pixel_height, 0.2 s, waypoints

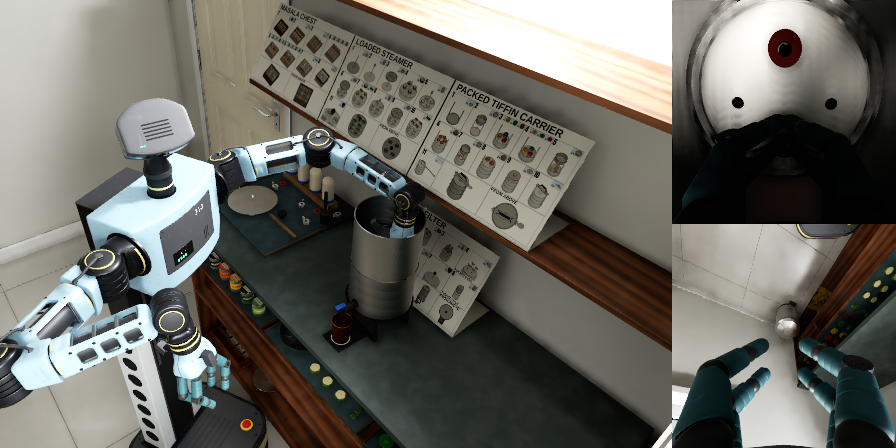R -214 959 643, 26 96 -12, 41 0 91, 30, tips 18 -23 131, 19 23 131, -19 23 131, -19 -24 131. L 226 1045 1172, -4 100 1, 14 0 99, 0, tips 18 6 130, 19 -7 130, -19 -14 131, -19 14 131. Base. Camera 1317, 3 62 78, 100 -5 0

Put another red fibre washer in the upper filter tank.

R210391357500500500499t500499500i500500500m500501500r500500500 L395256271t500499499i500504499m500505498r500495498
